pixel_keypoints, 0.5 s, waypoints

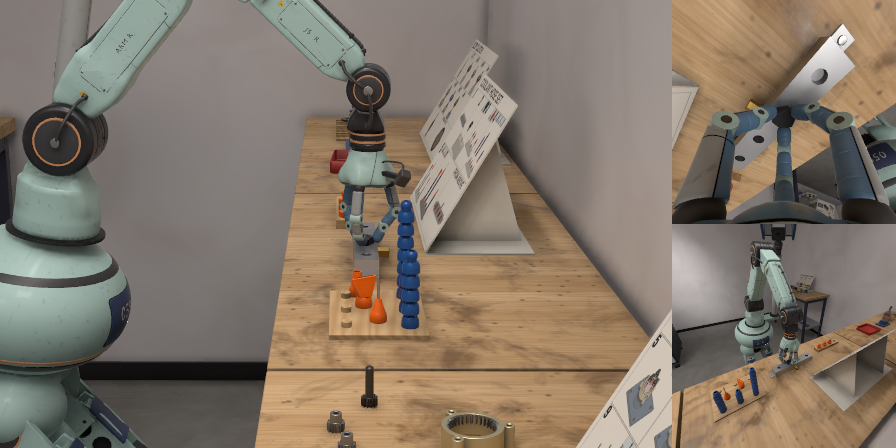R 50 19 1899, -1 97 26, -99 3 -16, 21, tips 0 -18 146, 16 9 146, -17 10 146. Base. Camera 1410, 0 -97 -25

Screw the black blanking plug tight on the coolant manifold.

R529411500542513501515514500t500495500i503502500m496502500 B500500500
